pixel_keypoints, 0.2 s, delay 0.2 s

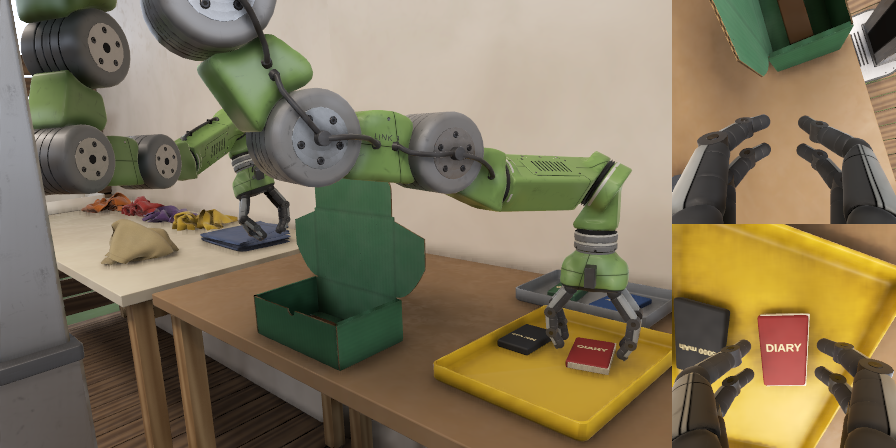R 405 185 834, 6 98 19, 84 6 -54, 73, tips 19 -44 147, 18 45 146, -18 45 147, -18 -45 146. L -150 15 1207, 35 94 0, -88 33 -35, 30, tips 18 23 147, 18 -23 147, -18 -23 146, -18 23 147. Base. Camera 406, -7 -98 -20

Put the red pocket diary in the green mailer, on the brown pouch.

R754579503719679504788696501i500501500m500500500r500500500 L416435500423515499445502501t500501500i500501500m500499500r500500500 B500500500
